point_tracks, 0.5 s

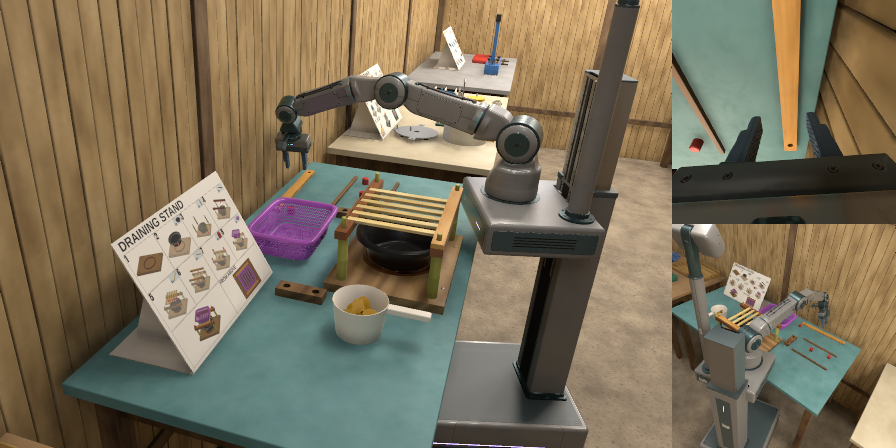R -136 -203 1975, 6 71 70, -97 -11 20, 50. Base. Camera 771, 4 -90 -43
0: (291.3, 135.4, 1.891)
1: (305.2, 164.9, 1.968)
2: (285.6, 163.0, 1.982)
base: (0.000, 0.000, 0.000)

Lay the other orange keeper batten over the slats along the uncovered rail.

0: (289.8, 138.5, 1.901)
1: (303.2, 167.9, 1.978)
2: (283.9, 165.4, 1.993)
